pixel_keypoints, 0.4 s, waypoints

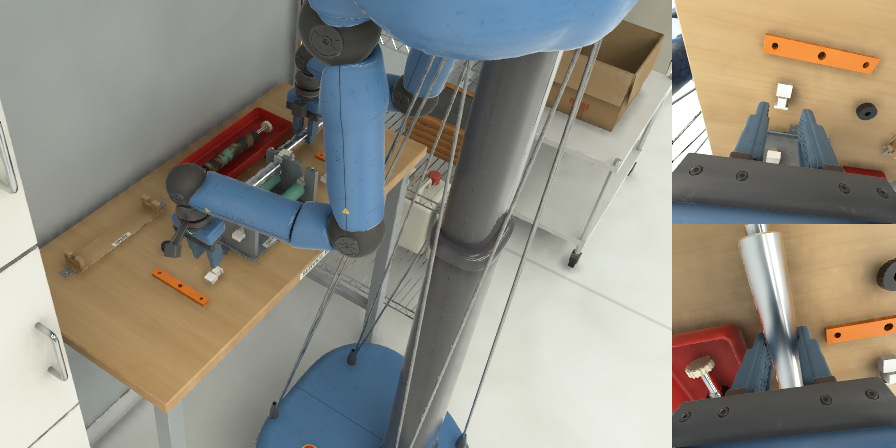R -80 -229 1905, -9 73 68, 83 43 -35, 31. L -260 63 1501, 2 60 80, -83 -43 35, 34. Base. Camera 1992, 9 -73 -68

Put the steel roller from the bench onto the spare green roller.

R471272460464332459471336465 L362491499361536500382554500 B500501500
